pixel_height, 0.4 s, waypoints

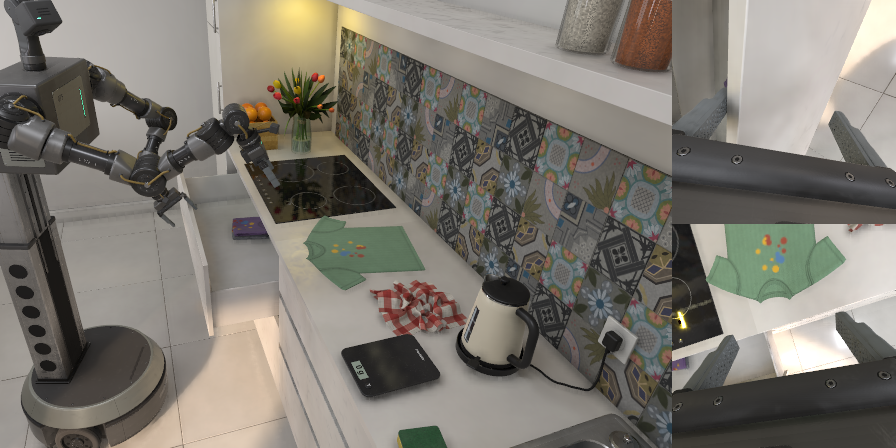R -160 642 1404, 48 87 13, 26 0 -97, 110. L -592 1064 1861, 55 81 20, -76 58 -28, 110. Base. Camera 1323, 3 50 87, 100 -6 0

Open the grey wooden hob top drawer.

R271173681 L170216257500500503500 B500500500
